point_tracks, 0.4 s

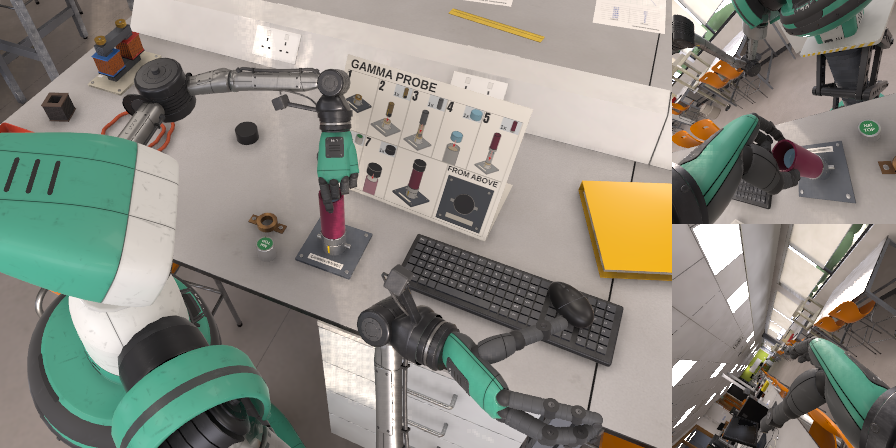R 252 157 610, 98 -15 -15, 0 71 -70, 96, tips 15 -12 123, 21 106 124, 4 106 125, -13 107 122, -28 104 102. L -11 -56 1134, 4 63 78, 1 -78 63, 28, tips 17 -18 125, 16 -77 125, 6 -45 63, -10 -43 56, -22 -42 51. Base. Camera 1019, -4 -63 -78
0: (457.5, 381.4, 0.627)
1: (556.0, 324.1, 0.650)
2: (587.8, 421.3, 0.569)
3: (0.015, -0.012, 0.123)
4: (0.021, 0.106, 0.124)
5: (0.004, 0.106, 0.125)
6: (-0.013, 0.107, 0.122)
7: (-0.028, 0.104, 0.102)
10: (326.4, 151.4, 1.041)
11: (329.8, 186.1, 1.149)
12: (329.6, 204.2, 1.119)
13: (0.017, -0.018, 0.125)
14: (0.016, -0.077, 0.125)
15: (0.006, -0.045, 0.063)
16: (-0.010, -0.043, 0.056)
17: (-0.022, -0.042, 0.051)
base: (0.000, 0.000, 0.000)

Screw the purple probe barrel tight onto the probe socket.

0: (457.7, 380.7, 0.628)
1: (556.0, 323.4, 0.651)
2: (587.8, 420.4, 0.569)
10: (327.4, 150.5, 1.042)
11: (332.8, 188.6, 1.145)
12: (327.9, 200.7, 1.125)
13: (0.015, -0.040, 0.120)
14: (0.018, -0.052, 0.119)
